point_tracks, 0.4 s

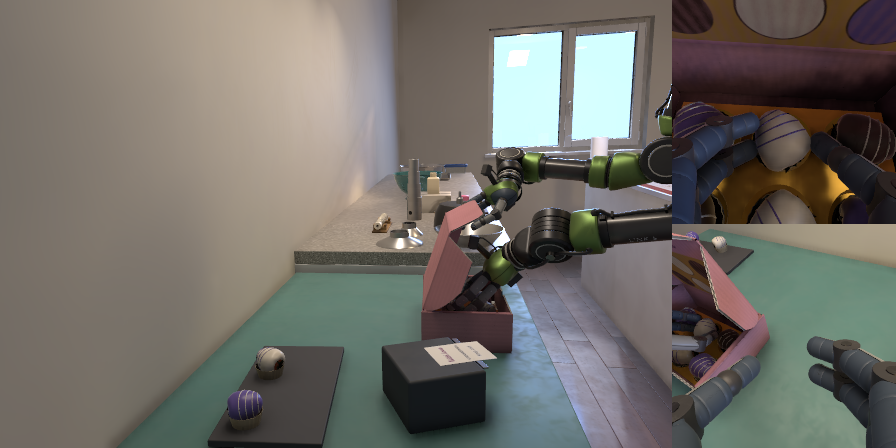R 316 -3 1186, -75 63 -22, -39 -15 91, 36, tips 0 -27 145, 12 26 147, -12 26 146. L 242 162 1000, -68 69 26, 21 -16 96, 38, tips 0 28 145, 12 -27 147, -12 -27 147. Base. Camera 394, -4 -98 -18
0: (501.9, 191.1, 1.213)
1: (475.6, 223.7, 1.161)
2: (460.7, 220.2, 1.212)
3: (0.000, -0.027, 0.145)
4: (0.012, 0.026, 0.147)
5: (-0.012, 0.026, 0.146)
10: (501.6, 264.2, 0.968)
11: (455.4, 299.5, 1.028)
12: (456.0, 308.7, 0.971)
13: (0.000, 0.028, 0.145)
14: (0.012, -0.027, 0.147)
15: (-0.012, -0.027, 0.147)
base: (0.000, 0.000, 0.000)

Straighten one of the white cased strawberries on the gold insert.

0: (501.9, 191.1, 1.213)
1: (475.6, 223.7, 1.161)
2: (460.7, 220.3, 1.212)
10: (501.7, 264.2, 0.968)
11: (455.6, 300.9, 1.018)
12: (456.0, 307.2, 0.980)
13: (0.000, 0.019, 0.143)
14: (0.012, -0.020, 0.145)
15: (-0.012, -0.020, 0.145)
